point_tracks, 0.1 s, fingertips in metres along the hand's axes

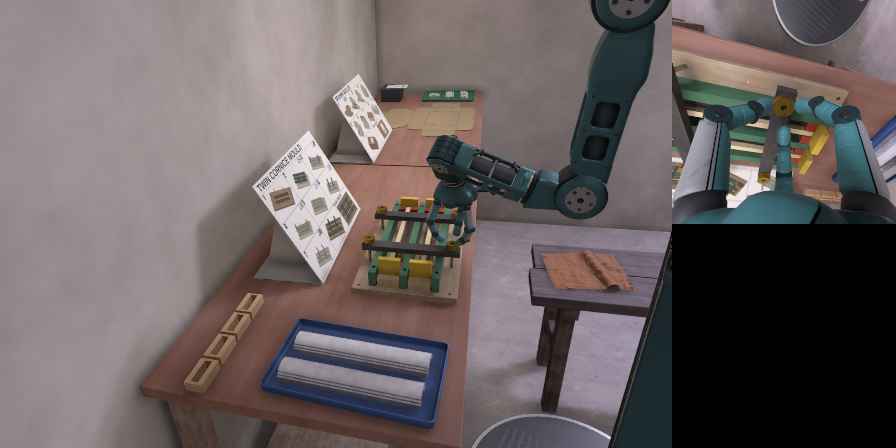R 282 29 1150, 7 88 47, -54 43 -72, 34, tips 0 -24 152, 21 12 152, -24 14 153. Base. Camera 701, -8 -88 -47
0: (454.6, 189.5, 1.094)
1: (456.1, 229.9, 1.170)
2: (448.1, 240.0, 1.131)
3 thumb: (0.000, -0.024, 0.152)
4 index: (0.021, 0.012, 0.152)
5 middle: (-0.024, 0.014, 0.153)
base: (0.000, 0.000, 0.000)

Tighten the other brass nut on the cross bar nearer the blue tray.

0: (454.6, 189.7, 1.094)
1: (456.6, 229.7, 1.172)
2: (447.7, 240.7, 1.129)
3 thumb: (0.000, -0.029, 0.153)
4 index: (0.024, 0.014, 0.153)
